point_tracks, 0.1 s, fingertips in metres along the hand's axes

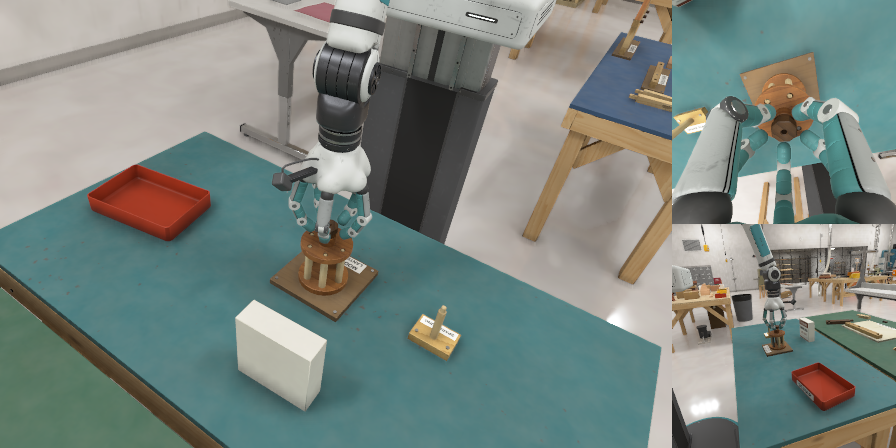R -10 -1 766, -10 77 63, 23 -60 77, 41, tips 0 -29 146, 27 -9 147, 17 23 146, -17 22 147, -27 -9 146. Camera 617, 10 -77 -63
0: (335.9, 158.8, 0.690)
1: (323.9, 234.4, 0.743)
2: (333.0, 211.6, 0.790)
3 thumb: (0.000, -0.029, 0.146)
4 index: (0.027, -0.009, 0.147)
5 middle: (0.017, 0.023, 0.146)
6 ring: (-0.017, 0.022, 0.147)
7 little: (-0.027, -0.009, 0.146)

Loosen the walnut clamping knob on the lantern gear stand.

0: (336.4, 158.8, 0.690)
1: (325.5, 232.7, 0.746)
2: (332.4, 213.0, 0.786)
3 thumb: (0.000, -0.024, 0.146)
4 index: (0.022, -0.007, 0.147)
5 middle: (0.015, 0.020, 0.146)
6 ring: (-0.014, 0.019, 0.147)
7 little: (-0.023, -0.008, 0.146)
